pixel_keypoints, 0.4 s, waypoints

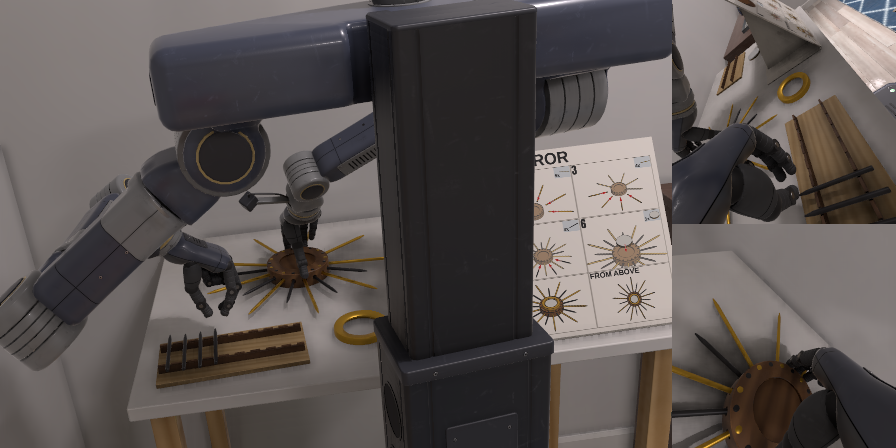R -76 69 1473, 9 91 40, -25 -37 90, 96, tips 15 -20 120, 21 111 122, 4 110 124, -13 106 121, -28 102 104. L -198 138 1249, 8 91 41, -94 20 -26, 10, tips 15 -34 124, 23 -60 126, 6 -59 125, -10 -40 66, -21 -39 59. Base. Camera 1479, -9 -91 -40

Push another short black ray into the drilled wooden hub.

R454467500467571500455534500t501513503i500491503m500494501r500500500l500502499 L364548471366649473387644470t500500500i500500500m500500500r500500500l500500500 B500500500
